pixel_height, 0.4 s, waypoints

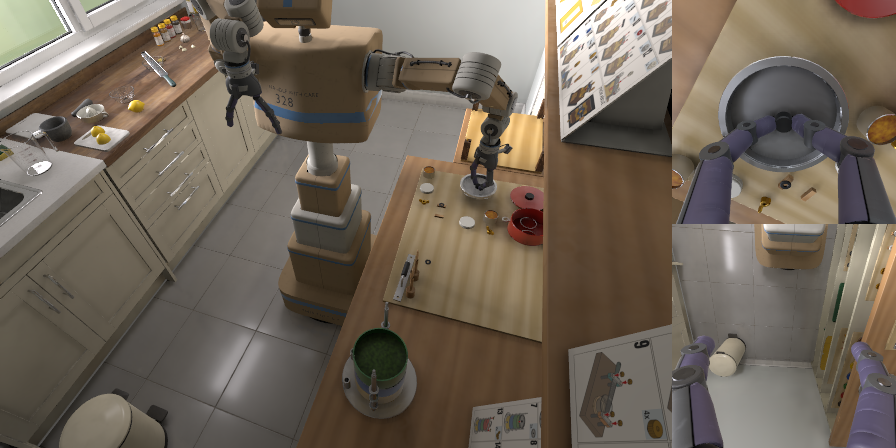R -264 565 888, 0 100 0, 95 0 -32, 126, tips 0 -74 146, 0 74 147. L 424 895 963, 0 100 0, 35 0 -94, 12, tips 0 14 145, 0 -14 146. Base. Camera 957, -5 74 67, 100 7 0

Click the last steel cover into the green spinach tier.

R253125392500500500500 L470183158500503500488t500487495i500518491 B500500500
